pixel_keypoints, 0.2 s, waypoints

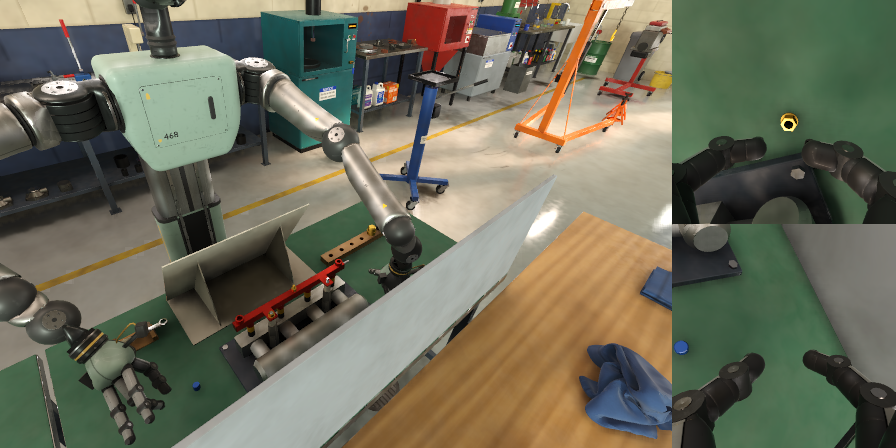R -347 337 665, 68 69 25, 24 11 -96, 30, tips 0 -25 144, 23 102 129, 0 23 146, -23 101 131. L 159 225 1015, -8 71 70, 25 70 -67, 25, tips 0 22 129, 23 -103 129, 0 -20 130, -23 -103 129. Base. Camera 833, 5 -79 -61

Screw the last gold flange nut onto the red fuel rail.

R273700500327741504321766496t500499500i500500500m500500500r500503497 L557579512551622513550607508t500500500i500499500m500500500r500500501 B500500500
